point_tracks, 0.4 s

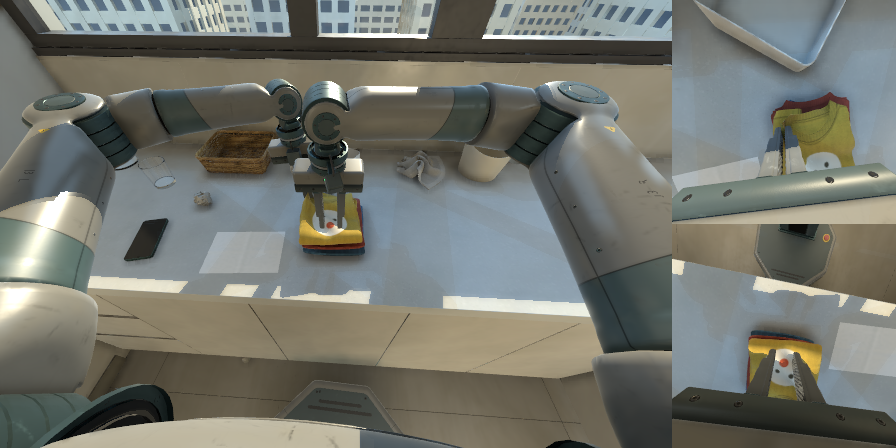R -12 -5 540, 1 62 79, -100 -1 2, 31. L -83 -94 675, 13 68 72, 99 -7 -10, 6. Base. Head 6 47. Camera 523, 0 -67 -74
0: (328.3, 183.1, 0.446)
1: (340.5, 220.9, 0.539)
2: (319.5, 220.8, 0.540)
10: (297.5, 156.0, 0.588)
11: (311.5, 191.3, 0.674)
12: (303.2, 192.0, 0.676)
base: (0.000, 0.000, 0.000)
head: (0.102, 0.829)

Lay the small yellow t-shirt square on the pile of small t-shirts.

10: (297.8, 157.1, 0.609)
11: (311.1, 191.2, 0.694)
12: (303.4, 191.9, 0.697)
